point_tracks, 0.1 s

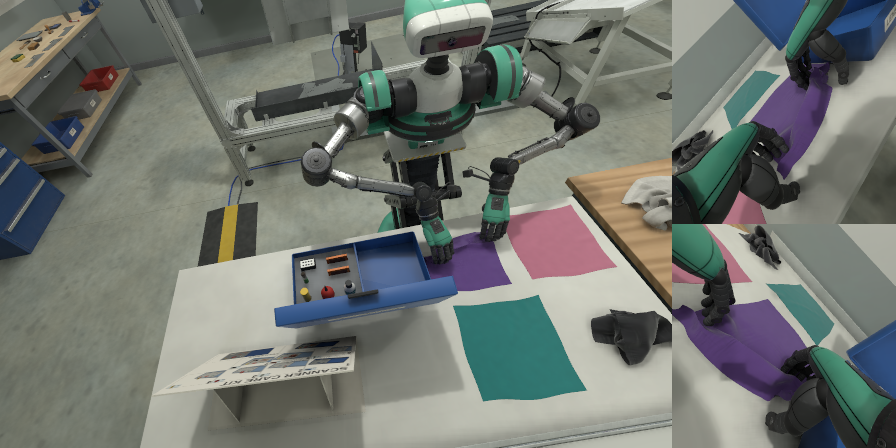R 343 85 1029, 14 62 78, 41 68 -61, 61, tips 15 9 124, 21 84 125, 4 84 125, -13 84 122, -28 87 109. L 504 20 1050, 14 62 77, 29 -77 57, 45, tips 15 -17 124, 21 -77 125, 4 -77 125, -13 -77 122, -27 -79 109. Base. Camera 1781, -14 -61 -78
0: (442.6, 226.7, 0.936)
1: (430.6, 239.9, 1.054)
2: (445.3, 257.5, 1.004)
3: (0.015, 0.009, 0.124)
4: (0.021, 0.084, 0.125)
5: (0.004, 0.084, 0.125)
6: (-0.013, 0.084, 0.122)
7: (-0.028, 0.087, 0.109)
10: (491.9, 205.4, 0.957)
11: (483.0, 221.4, 1.068)
12: (482.7, 236.4, 1.031)
13: (0.015, -0.017, 0.124)
14: (0.021, -0.077, 0.125)
15: (0.004, -0.077, 0.125)
16: (-0.013, -0.077, 0.122)
17: (-0.027, -0.079, 0.109)
base: (0.000, 0.000, 0.000)

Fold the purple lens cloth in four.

0: (442.1, 225.4, 0.940)
1: (430.2, 238.7, 1.057)
2: (444.8, 256.1, 1.008)
5: (0.004, 0.085, 0.125)
7: (-0.028, 0.086, 0.109)
10: (491.6, 204.9, 0.958)
11: (482.8, 221.0, 1.069)
12: (482.5, 235.9, 1.032)
13: (0.015, -0.016, 0.124)
16: (-0.013, -0.078, 0.121)
